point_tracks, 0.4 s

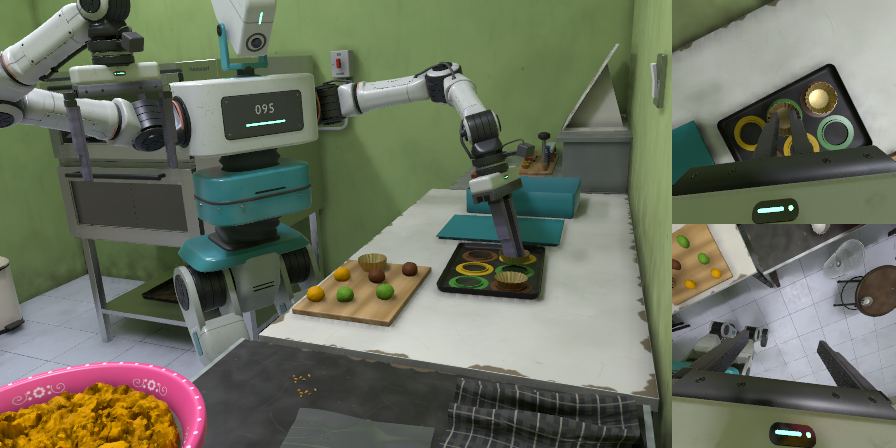R -342 -95 941, 7 96 28, -83 21 -52, 128. L 360 56 1139, 28 96 8, -65 25 -72, 20. Base. Camera 438, -7 -96 -28
0: (118.3, 92.9, 0.908)
1: (173.9, 159.6, 0.980)
2: (83.8, 173.4, 0.903)
10: (497.9, 193.7, 1.130)
11: (508.7, 253.5, 1.125)
12: (517.0, 248.0, 1.153)
base: (0.000, 0.000, 0.000)

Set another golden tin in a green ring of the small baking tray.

0: (118.2, 92.8, 0.908)
1: (173.8, 159.6, 0.980)
2: (83.7, 173.3, 0.903)
10: (497.5, 203.9, 1.136)
11: (508.8, 263.4, 1.131)
12: (517.2, 257.6, 1.159)
